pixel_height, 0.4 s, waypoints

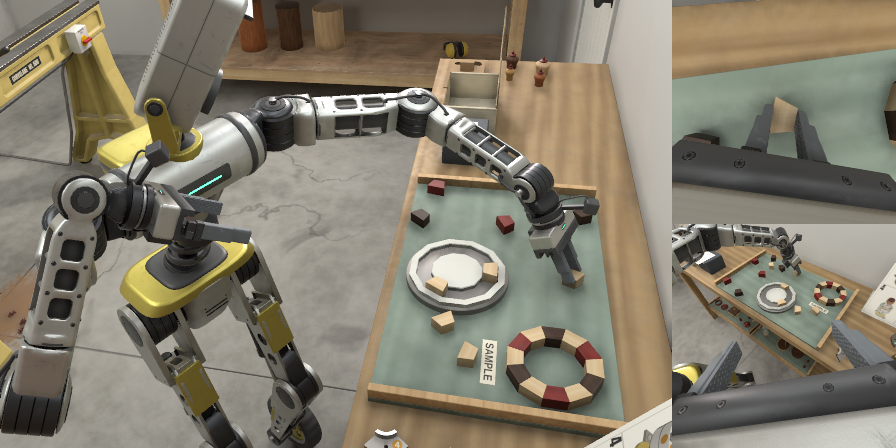R -202 562 718, 78 53 34, 50 -20 -84, 110. L 408 885 902, 41 87 -29, -58 0 -82, 27. Base. Camera 925, -4 63 78, 100 7 0

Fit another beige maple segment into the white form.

R226220363 L571267052500500500490 B500500500
